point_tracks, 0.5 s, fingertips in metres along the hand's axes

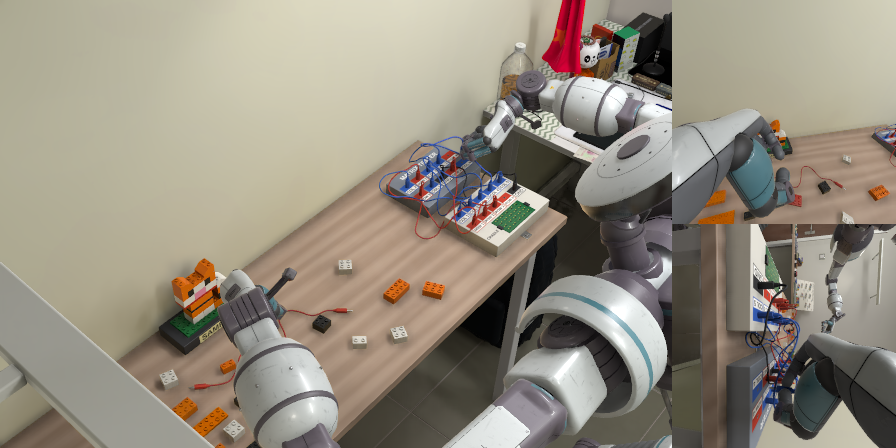R 335 -199 2371, -81 35 47, -21 58 -79, 0, tips 25 43 133, 27 69 136, 9 56 79. L -133 154 1720, 40 30 87, 74 45 -50, 6, tips 24 -40 133, 26 -77 135, 9 -55 93. Camera 1560, -1 -73 -68
0: (498.6, 132.1, 2.315)
1: (459.1, 147.7, 2.379)
2: (458.4, 151.5, 2.363)
3 thumb: (0.025, 0.043, 0.133)
4 index: (0.027, 0.069, 0.136)
5 middle: (0.009, 0.056, 0.079)
10: (237.0, 286.8, 1.616)
11: (271.8, 304.6, 1.713)
12: (262.6, 298.1, 1.726)
13 thumb: (0.024, -0.040, 0.133)
14 index: (0.026, -0.077, 0.135)
15 middle: (0.009, -0.055, 0.093)

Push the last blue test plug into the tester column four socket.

0: (498.2, 135.4, 2.322)
1: (458.9, 150.8, 2.387)
2: (458.1, 154.6, 2.371)
3 thumb: (0.026, 0.048, 0.131)
4 index: (0.028, 0.065, 0.134)
10: (236.9, 287.0, 1.616)
11: (271.8, 304.8, 1.713)
12: (262.4, 298.2, 1.726)
13 thumb: (0.024, -0.039, 0.133)
